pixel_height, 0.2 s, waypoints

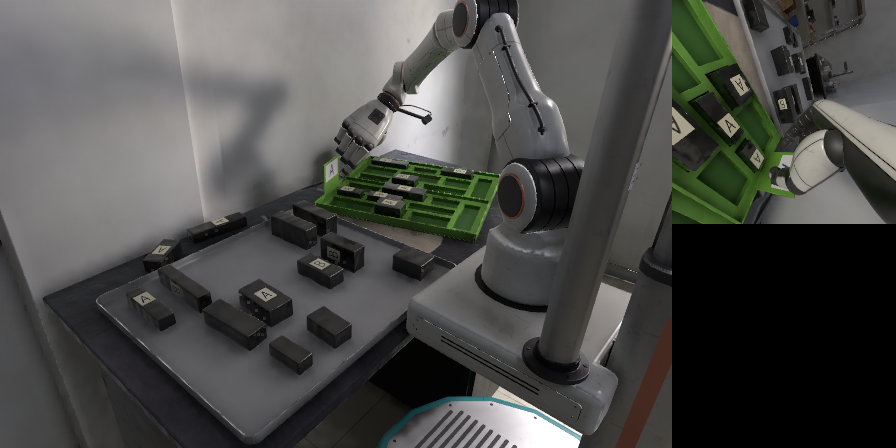R 36 474 1245, -48 85 22, -39 2 -92, 25, tips 22 34 177, 22 98 178, 9 62 101, -14 59 91, -30 54 82. Camera 573, 0 46 89, 100 0 0

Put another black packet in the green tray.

R343161121512484499500t500500500i500501500m500500502r500499502l501501501
